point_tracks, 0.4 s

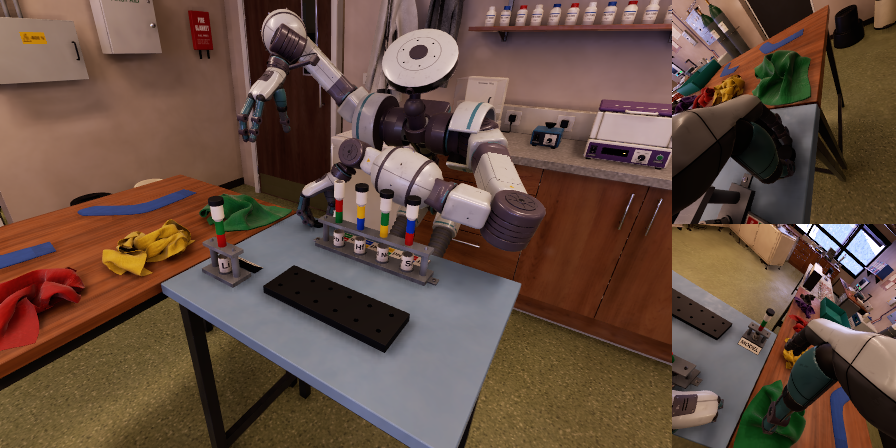R -190 -264 1027, -1 90 44, -59 35 -73, 119, tips 21 -14 152, 30 130 154, 6 130 155. L -58 -14 1155, -1 89 45, 100 1 -1, 26, tips 21 -31 153, 34 -77 155, 9 -79 154. Camera 1374, 1 -90 -45
0: (265.1, 85.3, 0.974)
1: (285.1, 126.3, 1.078)
2: (249.7, 134.4, 0.977)
3: (0.021, -0.014, 0.152)
4: (0.030, 0.130, 0.154)
5: (0.006, 0.130, 0.155)
10: (316.4, 183.4, 1.102)
11: (324.2, 218.8, 1.155)
12: (309.8, 218.6, 1.156)
13: (0.021, -0.031, 0.153)
14: (0.034, -0.077, 0.155)
15: (0.009, -0.079, 0.154)

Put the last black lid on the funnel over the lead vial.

0: (265.0, 85.3, 0.974)
1: (285.0, 126.3, 1.077)
2: (249.6, 134.5, 0.976)
10: (317.4, 165.5, 1.068)
11: (322.6, 202.8, 1.122)
12: (312.8, 202.7, 1.122)
13: (0.022, -0.047, 0.150)
14: (0.033, -0.070, 0.153)
15: (0.009, -0.073, 0.152)
